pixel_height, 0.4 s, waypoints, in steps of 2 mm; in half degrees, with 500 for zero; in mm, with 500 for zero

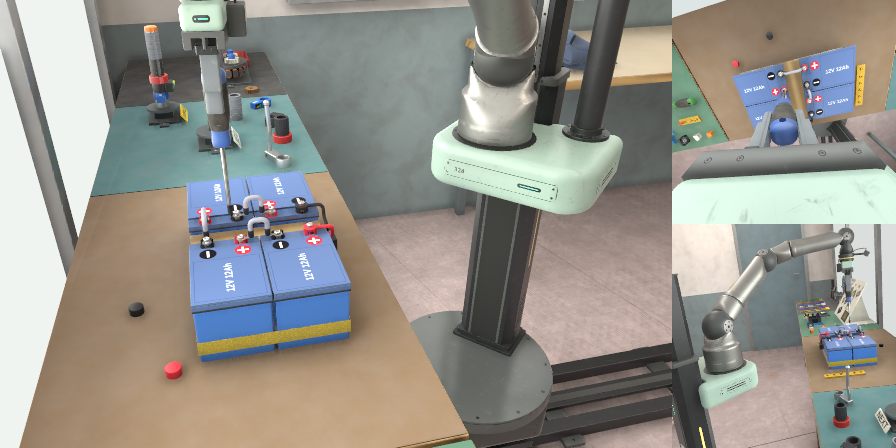R -152 229 717, 0 100 0, -9 0 100, 31. Camera 1312, 0 50 87, 100 1 0

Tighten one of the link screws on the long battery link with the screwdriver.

R206098541500397500470
